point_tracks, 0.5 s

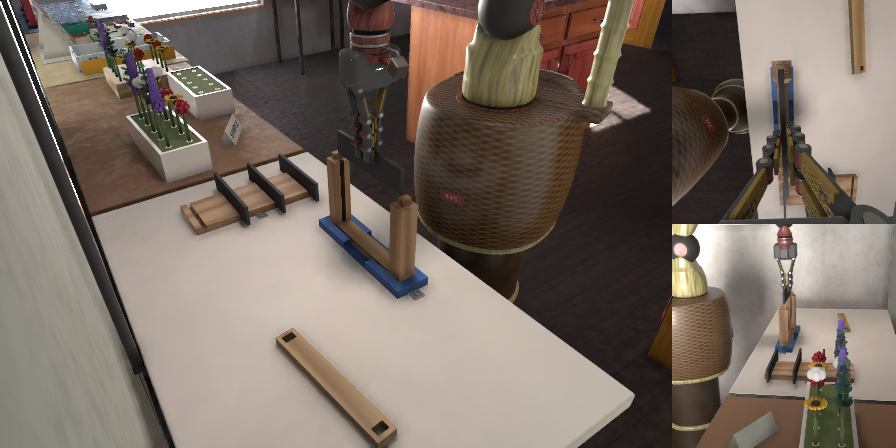R 60 -135 889, 3 83 55, -85 31 -42, 7. Base. Camera 628, -4 -83 -56
0: (368.6, 82.5, 0.822)
1: (374.4, 146.3, 0.895)
2: (362.1, 150.1, 0.883)
base: (0.000, 0.000, 0.000)

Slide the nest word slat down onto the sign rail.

0: (368.8, 102.1, 0.840)
1: (372.9, 163.6, 0.911)
2: (364.0, 166.5, 0.903)
